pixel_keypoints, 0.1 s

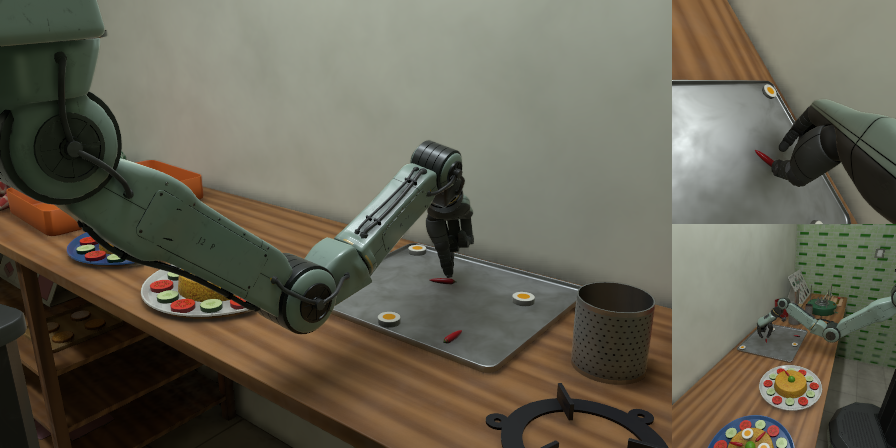R 222 79 1296, 17 94 29, 26 -32 91, 8, tips 19 37 148, 21 75 150, 8 53 90, -13 48 79. Base. Camera 547, -4 -94 -33

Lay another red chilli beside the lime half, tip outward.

R603472499610562499612554499t500500500i499501500m500500499r500500499 B500500500
